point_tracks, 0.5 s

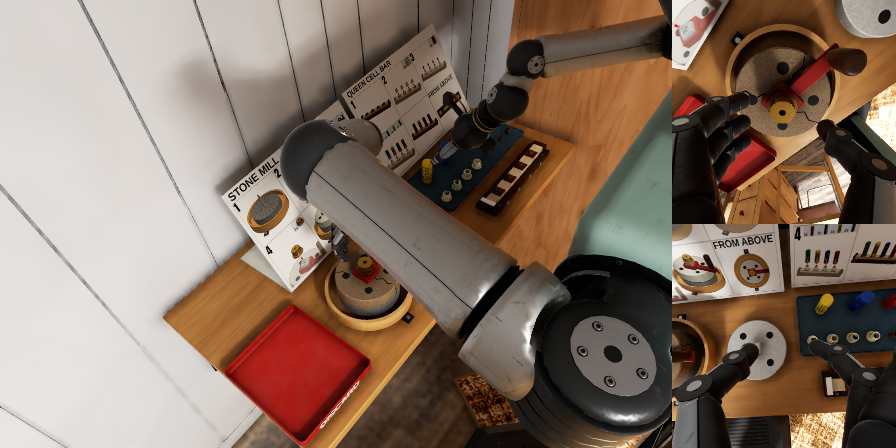R 255 -170 1180, -32 29 90, 66 -62 43, 49, tips 0 -34 145, 23 103 129, 0 32 147, -23 103 129. L 60 49 1106, 13 65 74, 99 -9 -10, 65, tips 0 42 145, 23 -41 147, 0 -41 147, -23 -41 147. Base. Camera 1038, -13 -66 -74
0: (473.0, 126.7, 1.071)
1: (435.3, 158.5, 1.165)
2: (452.0, 142.2, 1.195)
3: (0.000, -0.034, 0.145)
4: (0.023, 0.103, 0.129)
5: (0.000, 0.032, 0.147)
6: (-0.023, 0.103, 0.129)
10: (357.1, 208.4, 1.017)
11: (381.9, 243.8, 1.102)
12: (343.2, 247.0, 1.110)
13: (0.000, 0.042, 0.145)
14: (0.023, -0.041, 0.147)
15: (0.000, -0.041, 0.147)
16: (-0.023, -0.041, 0.147)
base: (0.000, 0.000, 0.000)

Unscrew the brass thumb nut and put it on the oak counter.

0: (472.9, 126.7, 1.071)
1: (435.3, 158.5, 1.165)
2: (452.0, 142.1, 1.195)
5: (0.000, 0.032, 0.146)
10: (358.5, 219.7, 1.035)
11: (380.5, 254.5, 1.119)
12: (347.1, 256.2, 1.128)
13: (0.000, 0.037, 0.145)
14: (0.023, -0.035, 0.147)
15: (0.000, -0.035, 0.147)
16: (-0.023, -0.035, 0.147)
